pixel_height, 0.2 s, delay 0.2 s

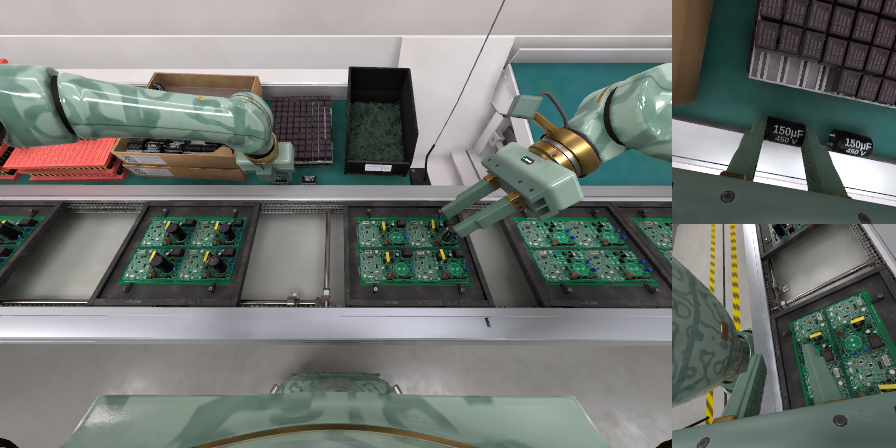R 185 284 192, -71 66 -23, 1 34 94, 38. L -144 413 406, 1 94 35, 100 -2 0, 37. Base. Head 0 57. Camera 499, 0 84 54, 100 0 0

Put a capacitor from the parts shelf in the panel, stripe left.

R409207216 L270154167498500498492 B500500500
